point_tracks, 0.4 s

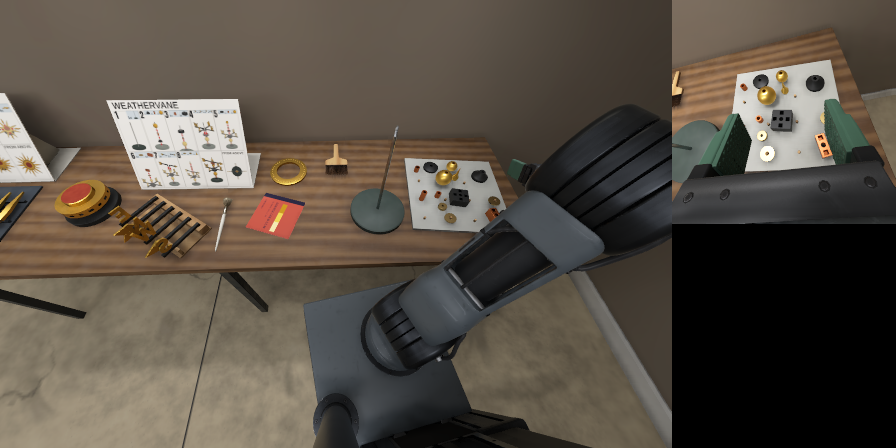R 484 -138 609, -1 -49 87, 100 2 2, 74. Base. Camera 717, 0 -54 -84
0: (570.7, 184.7, 0.504)
1: (511.2, 167.1, 0.608)
2: (548.3, 168.0, 0.610)
base: (0.000, 0.000, 0.000)

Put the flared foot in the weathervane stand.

0: (543.5, 171.2, 0.607)
1: (495.9, 160.5, 0.714)
2: (527.4, 162.0, 0.717)
